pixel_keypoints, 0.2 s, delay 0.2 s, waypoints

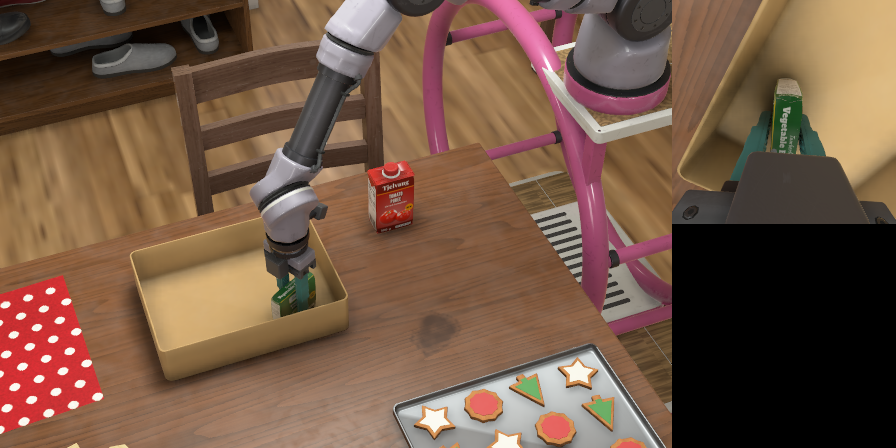R -71 132 1900, 4 71 70, -75 -44 49, 29. Camera 1454, -3 -72 -70

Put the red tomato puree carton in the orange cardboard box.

R453537498473627494441595501
